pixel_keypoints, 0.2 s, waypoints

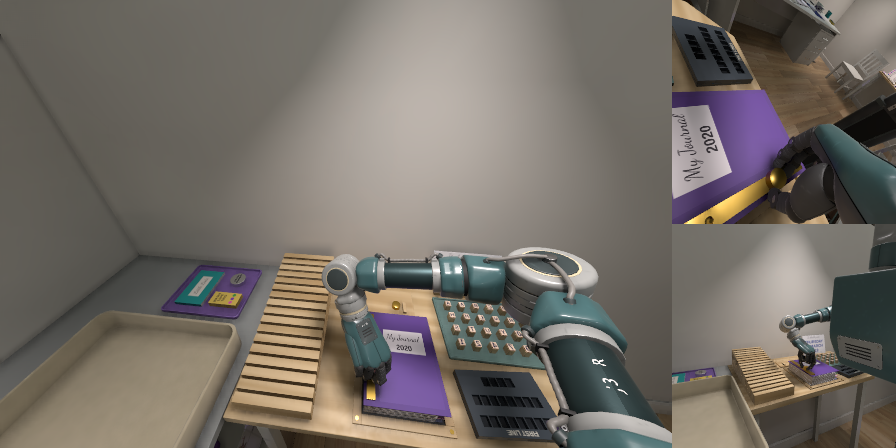R 77 311 497, -1 83 55, 49 49 -73, 20, tips 15 28 125, 25 65 126, 6 62 126, -10 40 66, -22 39 59. Base. Camera 607, 0 -84 -55

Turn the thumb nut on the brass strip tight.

R539662500531700487538714514t502518494i498491497m500495497r500500497l501501498 B500500500
